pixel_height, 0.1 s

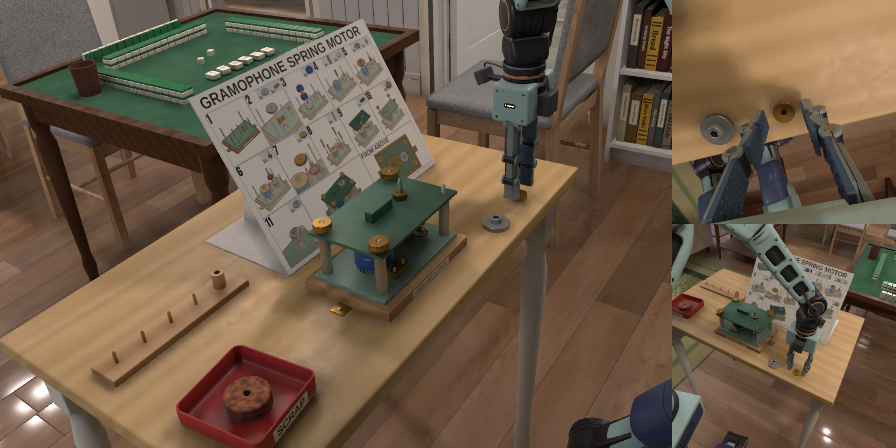R 255 572 1010, 1 100 0, 61 -1 79, 42. Camera 611, -5 53 85, 100 10 0

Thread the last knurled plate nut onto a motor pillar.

R518181034
